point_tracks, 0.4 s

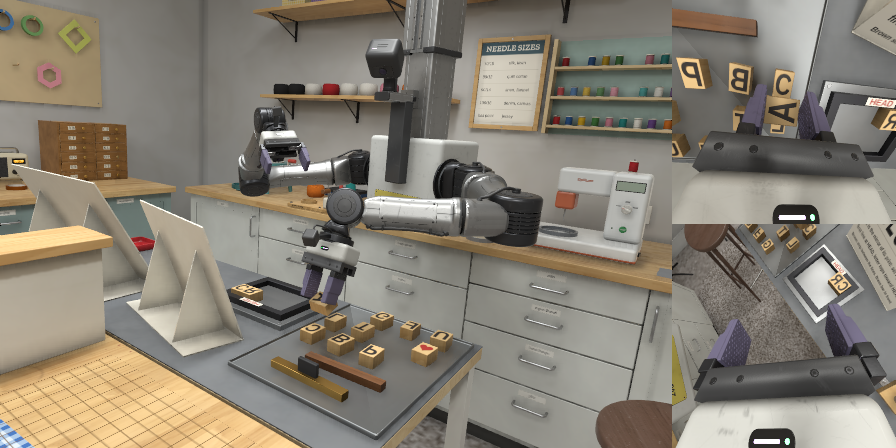R -126 -155 1215, 34 78 -53, -90 11 -42, 94. L -31 135 895, -29 95 -10, -78 -17 60, 41. Base. Camera 409, 6 -98 -20
0: (273.8, 132.4, 1.278)
1: (306.7, 162.1, 1.239)
2: (265.4, 164.8, 1.191)
10: (336.9, 233.7, 0.907)
11: (306.9, 289.2, 0.913)
12: (330.8, 297.6, 0.876)
base: (0.000, 0.000, 0.000)

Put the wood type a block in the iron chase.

0: (273.8, 132.2, 1.278)
1: (306.7, 162.0, 1.239)
2: (265.4, 164.6, 1.191)
10: (319.4, 229.9, 0.946)
11: (288.2, 276.1, 0.979)
12: (291.1, 284.1, 0.931)
